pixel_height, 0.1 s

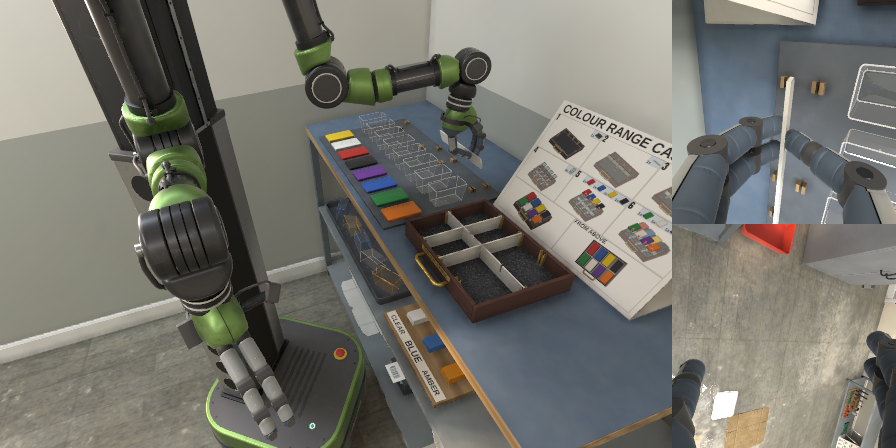R -139 469 262, 33 83 -45, 50 -56 -67, 126, tips 0 -75 146, 12 74 147, -12 74 147. L 324 522 969, 40 91 13, -86 42 -28, 0, tips 0 7 144, 12 -7 146, -12 -7 146. Base. Camera 643, -5 60 79, 100 9 0

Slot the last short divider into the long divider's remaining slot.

R257397174i500500500m500500500 L470152122501496499500t500486493i500512494m500511495 B500500500
